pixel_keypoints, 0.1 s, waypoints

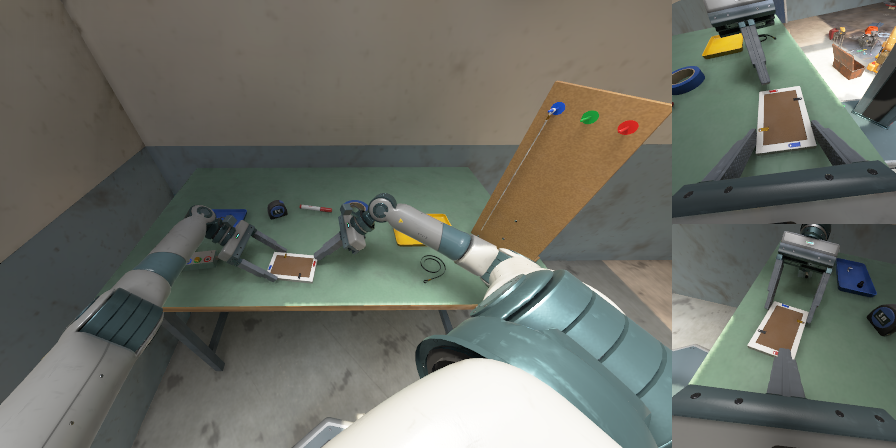R -55 100 764, -71 56 43, -11 -69 72, 0. L -188 127 770, 76 53 38, -11 69 -72, 99. Camera 1493, 0 -72 -69

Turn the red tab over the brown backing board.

R508517506481551505481544505 L408530500436577511445540491
